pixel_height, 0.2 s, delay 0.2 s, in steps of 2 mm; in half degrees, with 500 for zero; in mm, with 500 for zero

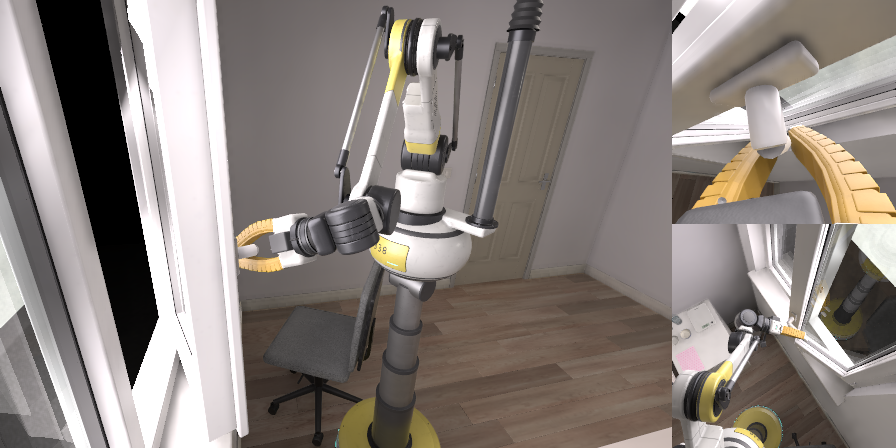R -179 307 595, -82 42 39, -25 -88 40, 12. Camera 1685, 2 37 93, 100 -4 0

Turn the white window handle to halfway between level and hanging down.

R242269677474498480491
